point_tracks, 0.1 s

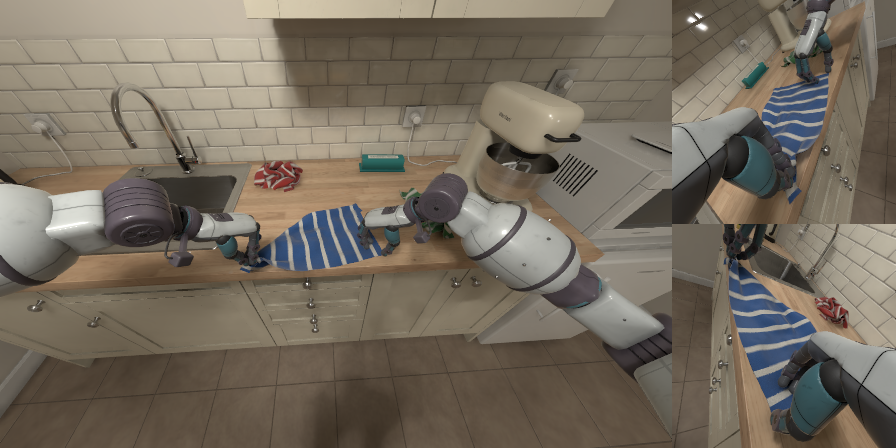R 119 68 666, 0 71 70, -82 -40 40, 35, tips 21 30 153, 30 85 154, 6 86 154. L -218 85 563, 0 70 71, -64 55 -54, 0, tips 20 -49 154, 30 -60 154, 5 -63 154. Base. Head -5 45. Camera 1449, 0 -71 -71
0: (381.0, 216.2, 0.581)
1: (383.6, 249.9, 0.655)
2: (367.0, 241.7, 0.677)
3: (0.021, 0.030, 0.153)
4: (0.030, 0.085, 0.154)
5: (0.006, 0.086, 0.154)
10: (232.6, 223.1, 0.478)
11: (244.8, 259.1, 0.558)
12: (251.5, 254.1, 0.569)
13: (0.020, -0.049, 0.154)
14: (0.030, -0.060, 0.154)
15: (0.005, -0.063, 0.154)
base: (0.000, 0.000, 0.000)
head: (-0.086, 0.785)

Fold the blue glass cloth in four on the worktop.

0: (380.8, 217.1, 0.584)
1: (383.5, 250.6, 0.657)
2: (367.2, 242.6, 0.679)
3: (0.021, 0.032, 0.153)
4: (0.030, 0.083, 0.155)
5: (0.006, 0.084, 0.155)
10: (232.7, 222.9, 0.478)
11: (244.8, 259.0, 0.558)
12: (251.5, 253.9, 0.569)
13: (0.026, -0.086, 0.137)
14: (0.028, -0.037, 0.143)
15: (0.007, -0.052, 0.148)
